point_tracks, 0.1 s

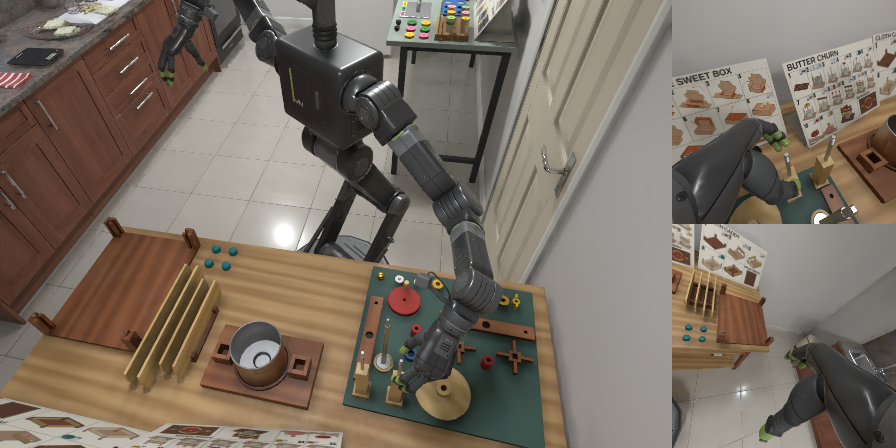R -445 -448 1239, 4 67 74, -74 52 -42, 96, tips 15 -12 123, 21 106 124, 4 106 125, -13 107 122, -28 104 102. L 137 291 855, -45 49 75, 26 -72 64, 50, tips 15 -14 124, 24 -79 125, 7 -79 125, -10 -40 66, -21 -39 60. Base. Camera 1042, -4 -67 -74
0: (172.9, 32.8, 1.150)
1: (203.2, 66.4, 1.264)
2: (168.4, 80.5, 1.214)
3: (0.015, -0.012, 0.123)
4: (0.021, 0.106, 0.124)
5: (0.004, 0.106, 0.125)
6: (-0.013, 0.107, 0.122)
7: (-0.028, 0.104, 0.102)
10: (438.1, 348.5, 0.766)
11: (403.8, 348.5, 0.877)
12: (398.4, 380.5, 0.833)
13: (0.015, -0.014, 0.124)
14: (0.024, -0.079, 0.125)
15: (0.007, -0.079, 0.125)
16: (-0.010, -0.040, 0.066)
17: (-0.021, -0.039, 0.060)
base: (0.000, 0.000, 0.000)

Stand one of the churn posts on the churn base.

0: (172.8, 32.9, 1.150)
1: (203.2, 66.4, 1.264)
2: (168.5, 80.6, 1.215)
10: (435.4, 356.4, 0.791)
11: (402.5, 355.5, 0.902)
12: (397.2, 386.9, 0.858)
15: (0.007, -0.080, 0.125)
